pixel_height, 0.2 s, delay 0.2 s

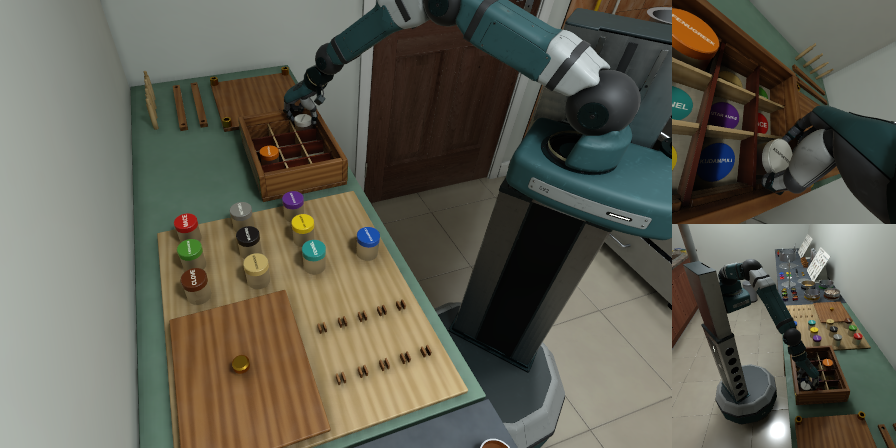R -94 695 1163, 14 97 19, -94 7 34, 34, tips 14 13 124, 15 80 125, 6 44 71. Base. Camera 767, 0 70 72, 100 -1 0

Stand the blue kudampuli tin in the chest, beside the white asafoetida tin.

R301116081500500500501t500500500i500500500m500500503 B500500500
